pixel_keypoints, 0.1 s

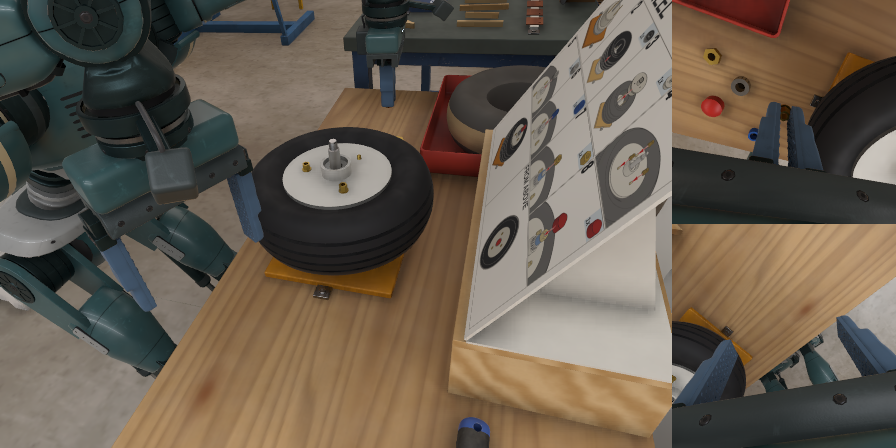R -117 29 405, 11 75 65, -73 50 -46, 97. L 88 -213 791, 10 76 65, -21 65 -73, 9. Base. Camera 529, -10 -75 -65

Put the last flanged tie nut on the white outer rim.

L545200476548317482547308475 B500500500
